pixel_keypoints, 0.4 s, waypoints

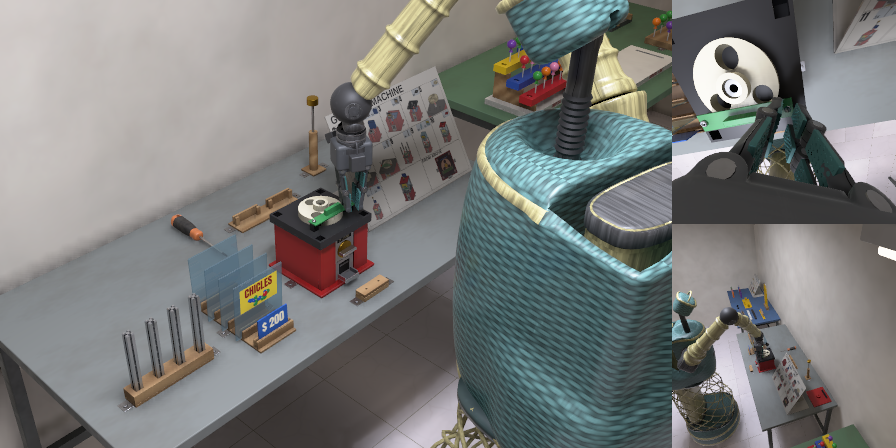R 34 -55 1907, 1 84 54, 95 -18 25, 16. Base. Camera 1191, 0 -83 -55

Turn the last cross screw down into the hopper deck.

R517387504515465498521451510
